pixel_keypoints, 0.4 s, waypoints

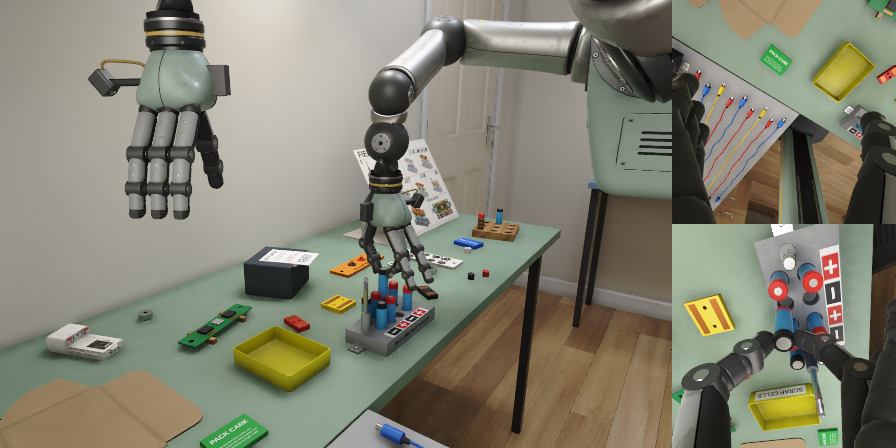R 89 81 871, 1 96 28, 67 20 -71, 12, tips 0 -16 144, 23 85 142, 0 14 146, -23 85 142. L -165 -41 531, 1 96 27, 13 -27 95, 126, tips 0 76 145, 23 -74 147, 0 -74 147, -23 -74 147. Base. Camera 428, -1 -96 -27

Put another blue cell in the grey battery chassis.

R549473500543565495552569505t500512495i500500500m500480491r500500500 L344280501379428501323466501
